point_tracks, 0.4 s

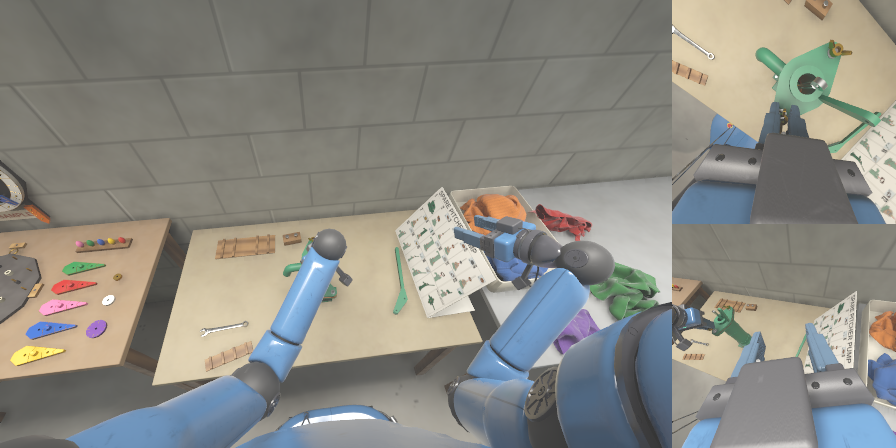R 323 8 657, -45 -26 85, 85 -41 33, 60. L -64 127 825, -22 35 91, 80 -46 38, 15. Base. Camera 1024, 0 -63 -78
0: (520.2, 242.4, 0.554)
1: (457.2, 233.4, 0.644)
2: (480.1, 219.8, 0.670)
10: (320.9, 255.1, 0.716)
11: (318.7, 261.9, 0.831)
12: (309.0, 267.9, 0.818)
base: (0.000, 0.000, 0.000)

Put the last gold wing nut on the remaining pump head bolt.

0: (520.1, 242.4, 0.554)
1: (457.2, 233.3, 0.644)
2: (479.9, 219.8, 0.670)
10: (320.4, 257.0, 0.725)
11: (317.6, 263.8, 0.840)
12: (309.4, 269.0, 0.828)
